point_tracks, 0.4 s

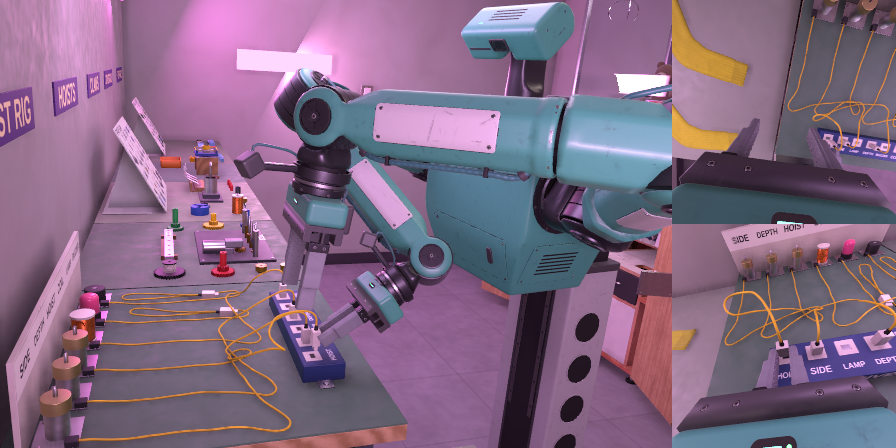R -18 178 918, -83 56 -9, -28 -27 92, 16. L -47 77 703, -21 95 22, -28 -27 92, 70. Base. Camera 480, 6 -96 -26
0: (384.7, 291.0, 0.928)
1: (326.7, 338.4, 0.901)
2: (320.9, 328.5, 0.934)
10: (316.6, 191.7, 0.676)
11: (289.1, 272.7, 0.744)
12: (305.5, 300.2, 0.661)
base: (0.000, 0.000, 0.000)

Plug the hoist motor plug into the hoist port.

0: (382.3, 297.3, 0.930)
1: (322.9, 342.4, 0.911)
2: (319.8, 336.6, 0.930)
10: (316.5, 191.7, 0.676)
11: (289.0, 272.7, 0.744)
12: (305.3, 300.2, 0.661)
